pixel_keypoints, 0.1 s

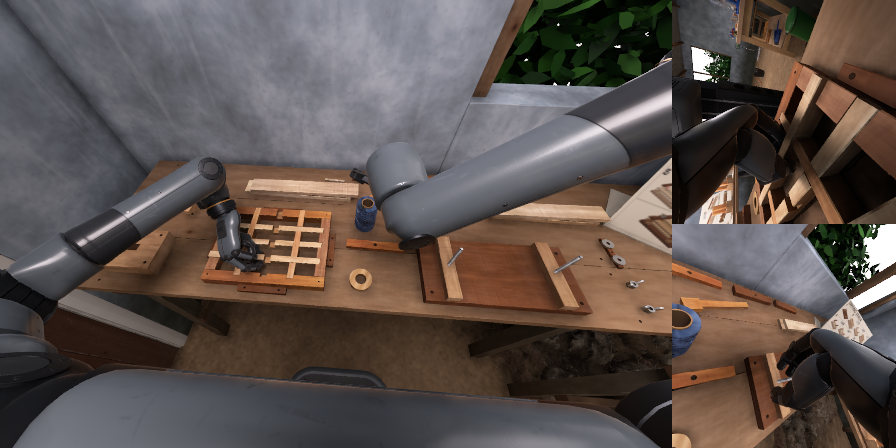R 179 13 509, 12 70 70, 80 -48 34, 26, tips 17 26 123, 25 68 124, 6 68 125, -13 40 67. L -204 88 623, 57 50 65, 9 -82 56, 11, tips 17 -31 123, 25 -59 125, 6 -59 125, -14 -43 57. Base. Head 4 54. Camera 582, 0 -59 -81

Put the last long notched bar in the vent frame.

R592438500t500500500i500500500m500500500r500500500 L379518503422545498420556508t501488497i499507498m500506497r500500500 B500500500 E500500
